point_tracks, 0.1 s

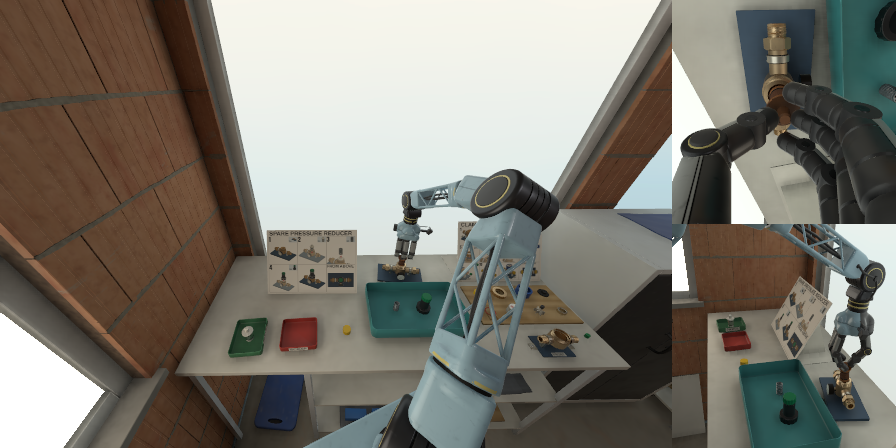R 323 141 1074, -1 86 51, -25 49 -84, 12, tips 0 -18 175, 30 7 177, 0 17 178, -30 3 177. Camera 858, 0 -84 -55
0: (406.8, 231.3, 1.013)
1: (402.4, 250.4, 1.087)
2: (402.4, 254.4, 1.061)
3: (0.000, -0.018, 0.175)
4: (0.030, 0.007, 0.177)
5: (0.000, 0.017, 0.178)
6: (-0.030, 0.003, 0.177)

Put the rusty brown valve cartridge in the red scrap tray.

0: (403.5, 229.9, 0.981)
1: (399.2, 250.6, 1.050)
2: (399.2, 253.1, 1.033)
3: (0.000, -0.015, 0.174)
4: (0.030, 0.008, 0.177)
5: (0.000, 0.014, 0.177)
